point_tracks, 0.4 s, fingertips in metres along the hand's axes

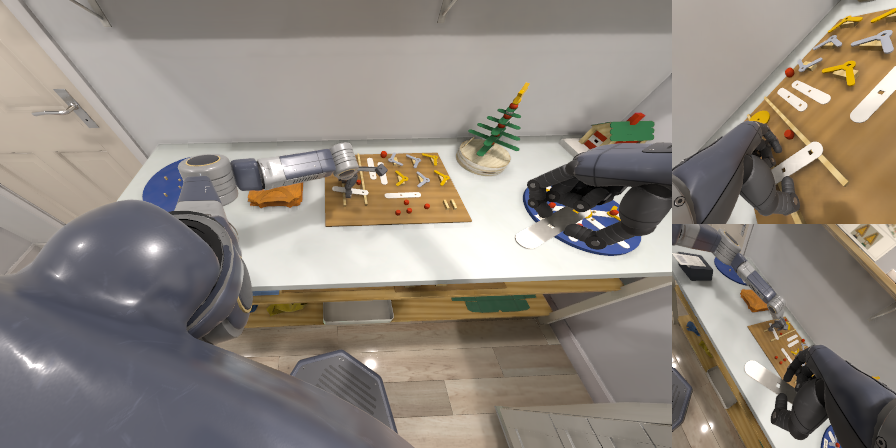R 282 1 291, -1 60 80, -47 -71 53, 10, tips 17 29 107, 18 63 109, 6 45 64, -10 42 58, -22 42 53. L 52 -122 792, 0 60 80, -19 79 -59, 23, tips 16 -20 106, 17 -72 107, 6 -43 74, -9 -40 66, -21 -39 59. Base. Head 32 53. Camera 585, 0 -60 -80
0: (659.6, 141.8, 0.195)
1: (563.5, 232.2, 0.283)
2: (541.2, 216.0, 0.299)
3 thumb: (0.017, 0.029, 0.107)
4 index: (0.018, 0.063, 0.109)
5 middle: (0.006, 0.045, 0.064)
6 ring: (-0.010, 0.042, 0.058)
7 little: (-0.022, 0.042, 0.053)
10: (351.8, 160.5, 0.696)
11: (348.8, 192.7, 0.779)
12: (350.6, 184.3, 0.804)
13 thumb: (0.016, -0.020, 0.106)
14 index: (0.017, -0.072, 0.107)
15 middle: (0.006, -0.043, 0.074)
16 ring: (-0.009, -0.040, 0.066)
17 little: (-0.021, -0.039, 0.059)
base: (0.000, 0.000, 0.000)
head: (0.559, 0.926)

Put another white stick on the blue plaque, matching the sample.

0: (659.4, 141.8, 0.195)
1: (559.7, 229.5, 0.286)
2: (544.6, 218.6, 0.296)
3 thumb: (0.017, 0.032, 0.105)
4 index: (0.018, 0.059, 0.106)
6 ring: (-0.011, 0.042, 0.057)
7 little: (-0.022, 0.042, 0.052)
10: (351.6, 163.2, 0.704)
11: (348.7, 194.6, 0.788)
12: (350.3, 186.7, 0.811)
13 thumb: (0.017, -0.022, 0.106)
14 index: (0.017, -0.071, 0.107)
15 middle: (0.006, -0.044, 0.074)
16 ring: (-0.011, -0.040, 0.065)
